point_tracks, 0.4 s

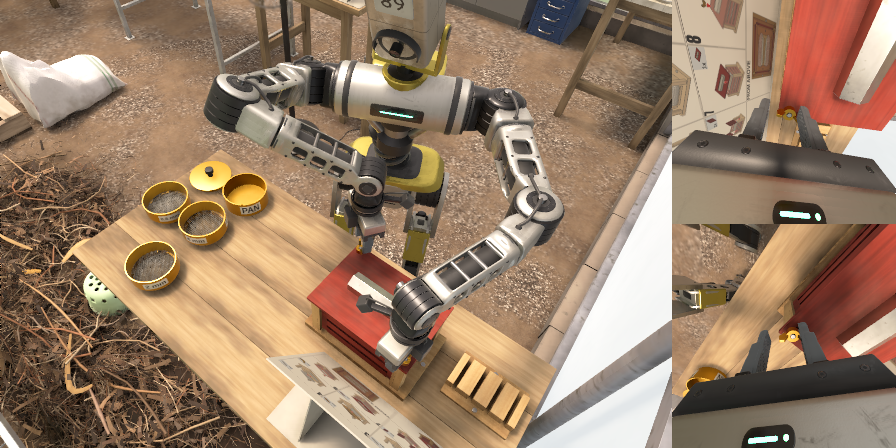R 63 36 1020, -1 61 79, 28 76 -59, 40. L 121 254 849, -2 62 79, 68 -57 46, 39. Base. Camera 1012, 1 -62 -79
0: (365.9, 205.1, 0.925)
1: (358.4, 228.8, 1.037)
2: (366.6, 249.0, 1.002)
10: (407.4, 328.3, 0.755)
11: (407.6, 344.5, 0.863)
12: (388.5, 366.3, 0.836)
base: (0.000, 0.000, 0.000)

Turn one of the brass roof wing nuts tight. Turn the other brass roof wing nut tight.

0: (349.5, 203.1, 0.928)
1: (343.6, 227.0, 1.040)
2: (351.3, 247.2, 1.005)
10: (416.9, 347.2, 0.735)
11: (416.3, 360.9, 0.844)
12: (397.1, 384.2, 0.816)
